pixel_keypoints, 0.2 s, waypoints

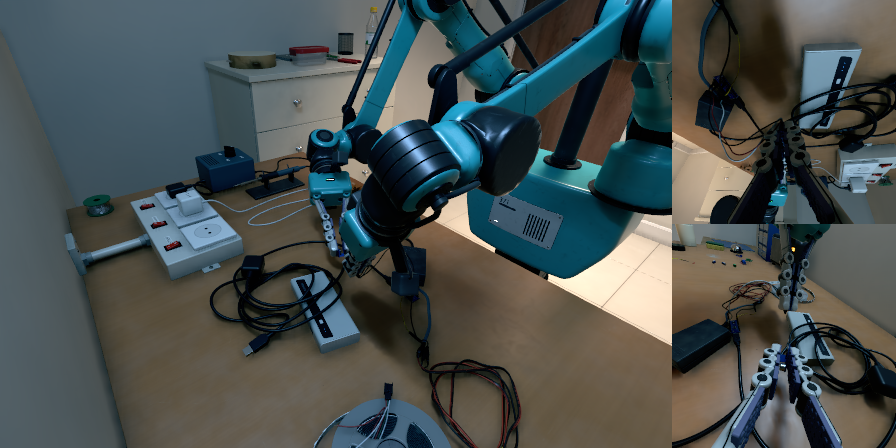R 6 38 651, 14 82 -56, -99 8 -15, 10. L 30 64 550, -16 46 87, -85 38 -36, 1. Camera 429, 1 -85 -53

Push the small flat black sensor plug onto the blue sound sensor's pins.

R494454500508528499495530501 L532517498510557511519554505
